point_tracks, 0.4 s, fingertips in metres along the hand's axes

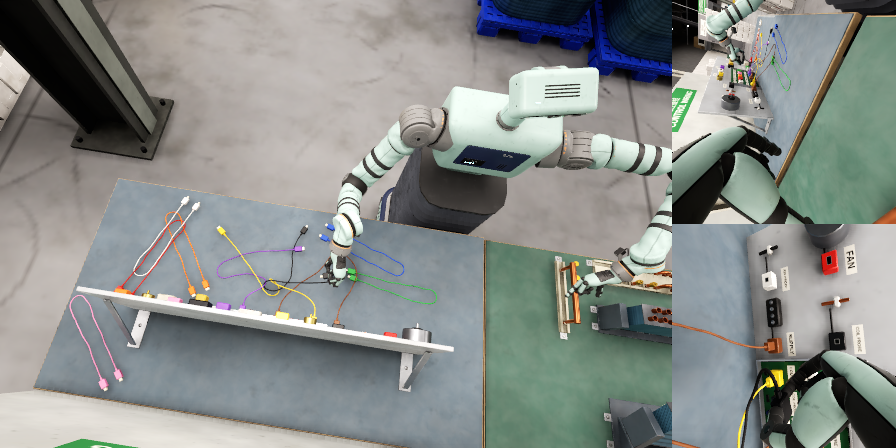R -28 164 1158, -54 41 73, 25 91 -32, 7, tips 16 25 91, 15 51 92, 6 38 52. L 774 222 1162, -4 77 63, 100 0 6, 61, tips 13 11 103, 13 -89 104, 6 -36 62. Base. Camera 1290, 6 -35 -93
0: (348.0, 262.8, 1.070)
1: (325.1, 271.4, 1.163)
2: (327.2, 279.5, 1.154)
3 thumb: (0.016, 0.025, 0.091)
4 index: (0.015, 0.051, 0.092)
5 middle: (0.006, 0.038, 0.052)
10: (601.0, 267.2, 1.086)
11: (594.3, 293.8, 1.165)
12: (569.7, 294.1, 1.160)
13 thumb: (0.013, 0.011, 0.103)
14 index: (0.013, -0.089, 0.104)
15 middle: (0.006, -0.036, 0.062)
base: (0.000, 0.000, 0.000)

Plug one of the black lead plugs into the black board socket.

0: (348.8, 263.5, 1.066)
1: (326.5, 274.3, 1.156)
2: (328.4, 280.3, 1.150)
3 thumb: (0.015, 0.036, 0.085)
4 index: (0.017, 0.041, 0.086)
5 middle: (0.006, 0.038, 0.051)
10: (601.0, 267.2, 1.086)
11: (594.2, 293.8, 1.165)
12: (569.7, 294.0, 1.160)
13 thumb: (0.013, 0.010, 0.103)
